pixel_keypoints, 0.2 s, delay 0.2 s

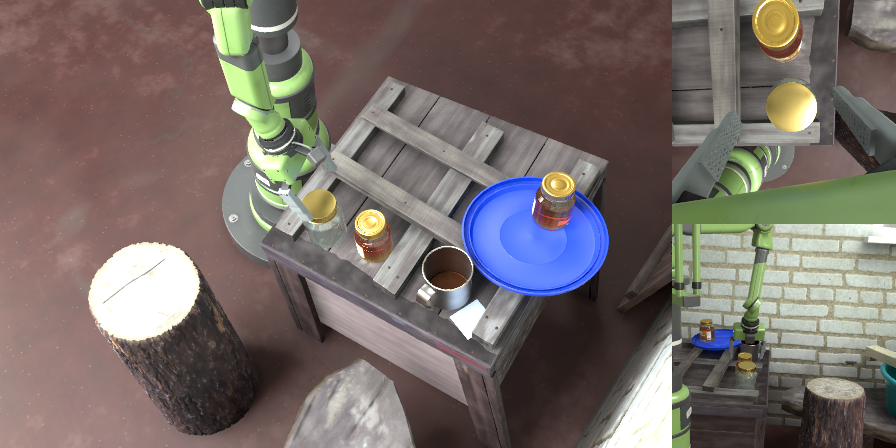R -34 -63 1324, 42 56 71, -38 82 -43, 104. Camera 1756, -3 -49 -87

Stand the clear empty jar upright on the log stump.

R442388503484411504458490504
